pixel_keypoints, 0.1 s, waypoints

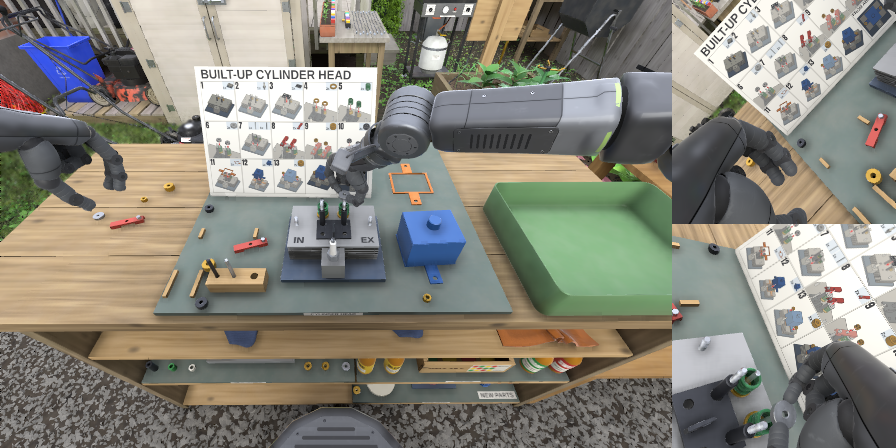R 18 -54 561, 0 68 73, -64 -56 52, 10, tips 18 29 107, 18 63 107, 6 45 63, -10 43 56, -22 41 51. L -332 -46 386, 0 68 73, -26 71 -66, 28, tips 15 -25 124, 24 -69 125, 7 -68 125, -10 -40 66, -21 -39 59. Base. Head 0 45. Camera 495, 0 -68 -73

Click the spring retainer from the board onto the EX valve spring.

R509381500510464504504456495t500515492i503485492m500500500r500500500l500500500 L195323499248469496279434504t500501501i500500500m500500500r500499500l500500499 B500500500 E503500
